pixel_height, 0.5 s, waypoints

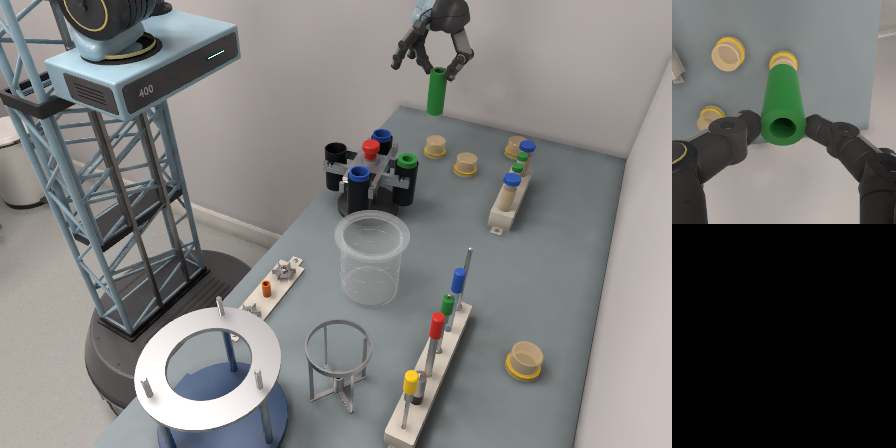R 233 500 1132, 9 99 11, -76 0 65, 33, tips 0 -30 176, 30 98 175, 0 26 178, -30 94 177. Base. Camera 746, 0 65 76, 100 0 0

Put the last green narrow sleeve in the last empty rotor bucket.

R374067296500525502485t500512496i500500500m500481494r500500500 B500500500
